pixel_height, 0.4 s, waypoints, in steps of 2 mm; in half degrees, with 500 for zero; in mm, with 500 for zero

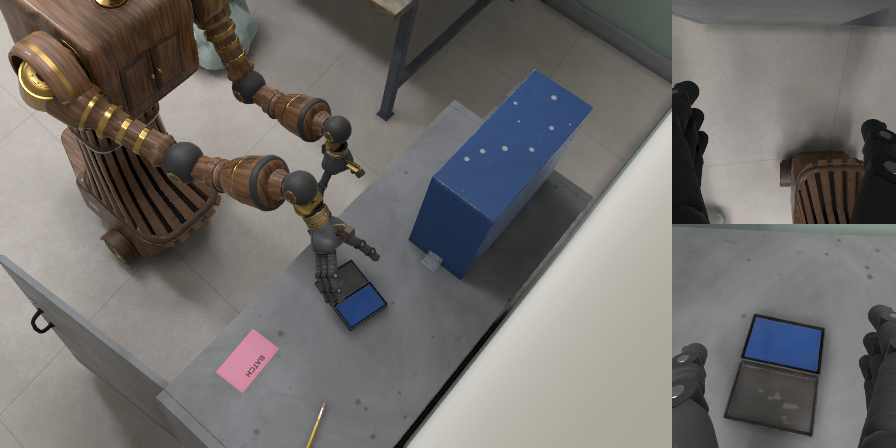R 155 1464 644, 54 61 -57, -64 -14 -75, 126, tips 0 -75 145, 23 74 147, 0 74 147, -23 74 147. L 144 1812 1087, 6 99 -12, -70 -4 -71, 126, tips 0 76 145, 23 -74 147, 0 -74 147, -23 -74 147. Camera 2468, 7 88 46, 100 -8 0

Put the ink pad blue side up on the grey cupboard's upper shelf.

R352276499t500500500i500500500m500500500 L335184325500500500500
